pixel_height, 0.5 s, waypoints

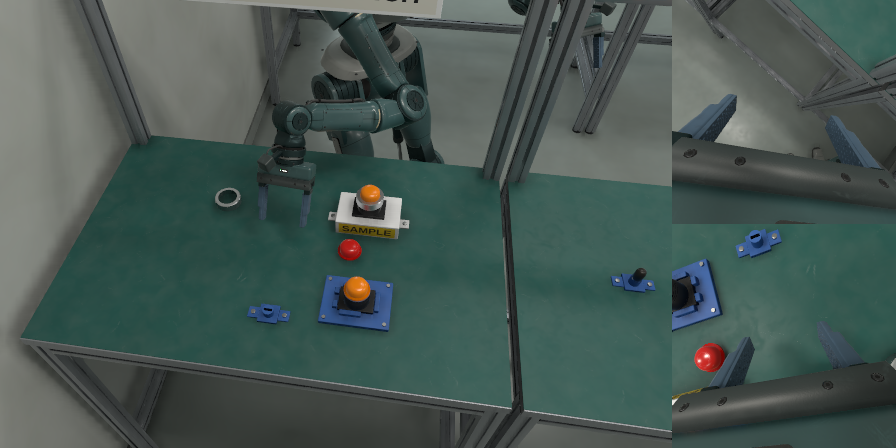R -119 861 719, -12 85 -51, -97 0 23, 78. L 596 794 1143, 18 85 -49, -94 0 -35, 110. Base. Camera 943, -1 78 63, 100 1 0

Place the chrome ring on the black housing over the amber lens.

R229181050503521499500 L577067150
